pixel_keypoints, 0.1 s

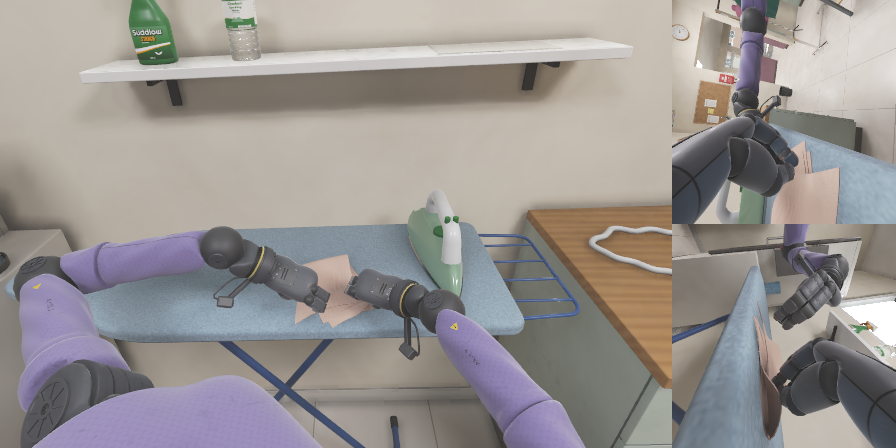R 51 136 780, -12 16 98, -89 -46 -3, 0, tips 17 37 105, 26 42 107, 7 42 107. L -39 145 731, 39 45 80, -86 -14 49, 0, tips 17 -37 103, 26 -44 106, 7 -44 107. Camera 1420, -5 -86 -51

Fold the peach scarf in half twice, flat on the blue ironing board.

R539604493531606494522599494t501510496i500492496m500495498 L446583500t500500500i500500500m500499500
